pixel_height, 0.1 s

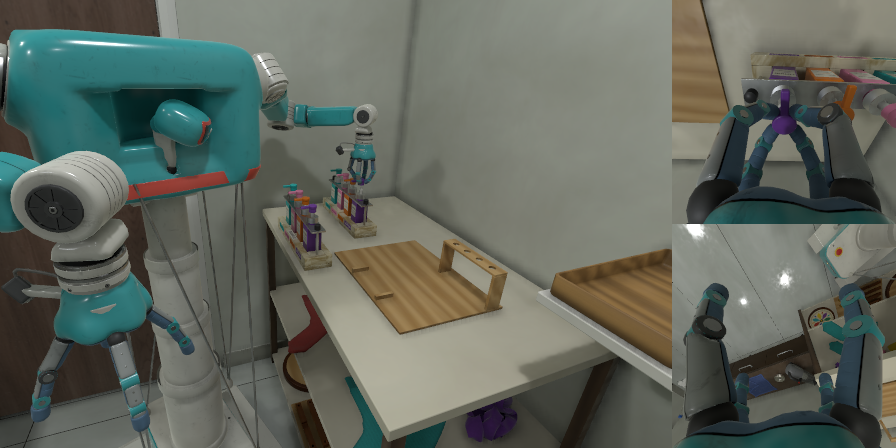R -228 328 308, 0 100 0, 75 0 66, 126, tips 0 -73 123, 72 0 123, 0 72 123, -72 0 123. L 102 352 1208, 0 100 0, -93 0 36, 19, tips 0 16 123, 16 0 123, 0 -16 123, -16 0 122. Base. Camera 542, 2 40 92, 100 -4 0

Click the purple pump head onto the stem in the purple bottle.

R121374215t500500500i500500500m500500500r500500500 L360181184499502501485t500481489i473501483m500527483r526501484 B500500500
